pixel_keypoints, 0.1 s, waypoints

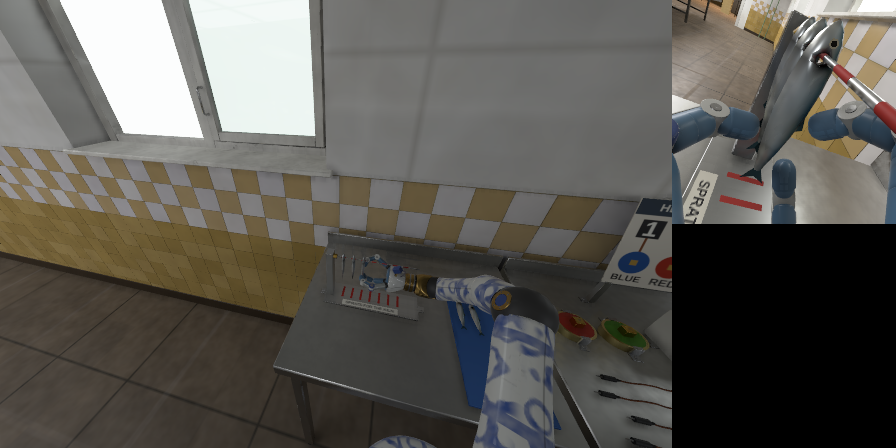R 87 169 786, -96 -17 21, 27 -45 85, 37, tips 0 -27 132, 23 14 132, -23 13 132. Base. Camera 1578, 0 -84 -54

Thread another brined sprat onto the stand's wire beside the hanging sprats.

R564581499528579494531562506t500498500i502501500m498501500 B500500500
